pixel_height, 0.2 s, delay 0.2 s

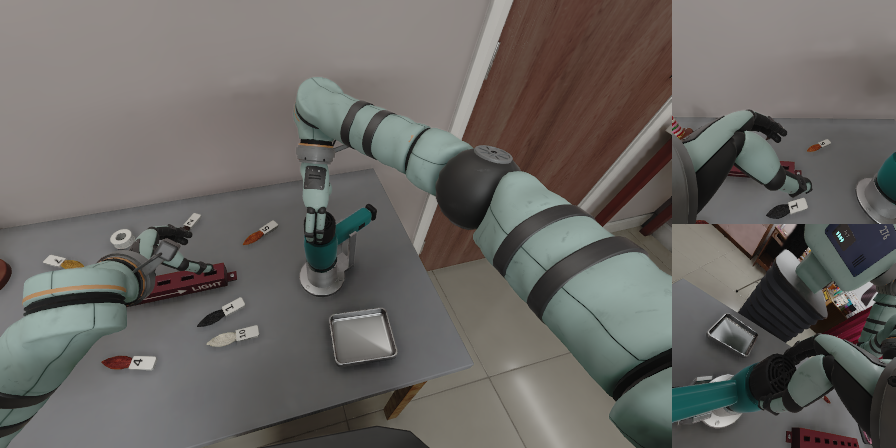R -23 455 384, -1 100 -1, -11 -1 -99, 51, tips 13 7 105, 17 72 105, 3 71 105. L -213 416 292, 48 77 43, 66 0 -75, 64, tips 12 -1 104, 18 -78 105, 3 -78 105. Base. Camera 642, 1 76 64, 100 -2 0

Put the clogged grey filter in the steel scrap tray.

R319222190501500499485t501525496i499483498m501490498 L195250226500500500501t500501500i500500500m500500500 B500500500
